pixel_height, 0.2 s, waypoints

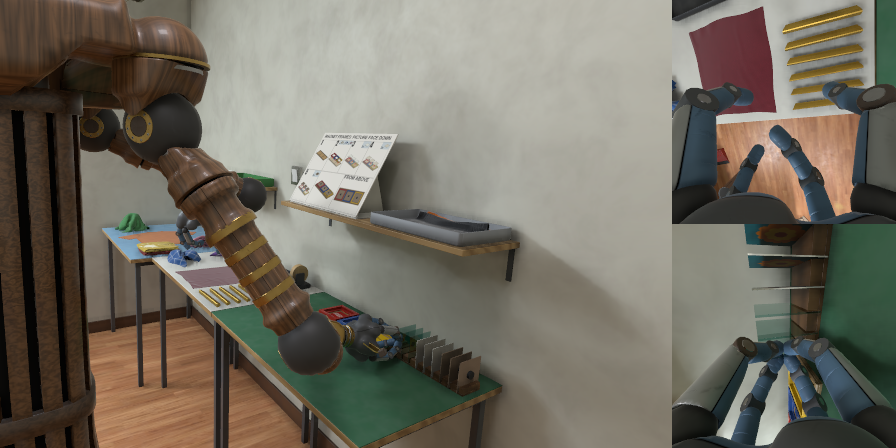R 206 570 1280, 81 26 53, -54 68 49, 5, tips 0 -13 178, 12 -1 178, -1 12 179, -12 1 178. L -517 431 1758, 12 94 32, 94 0 -34, 123, tips 0 83 179, 70 0 179, 0 -60 179, 13 0 156. Base. Camera 627, 1 17 98, 100 -5 0

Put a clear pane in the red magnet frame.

R394336065500500500495t500507495i491503495m501488493r512498493 L199246195500500500501t500500500i500500500m500500500r500500500 B500500500
